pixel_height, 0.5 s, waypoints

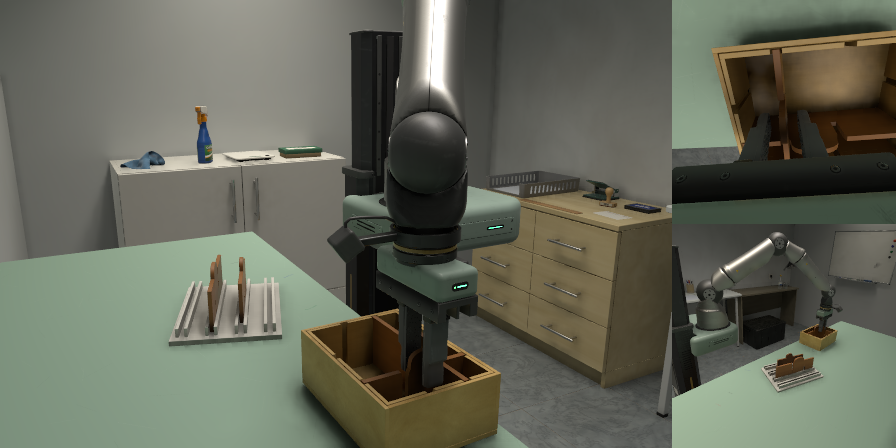R 86 291 539, 0 100 0, -45 0 89, 28. Camera 361, 0 24 97, 100 1 0

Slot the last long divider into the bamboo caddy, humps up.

R421348089501500500500
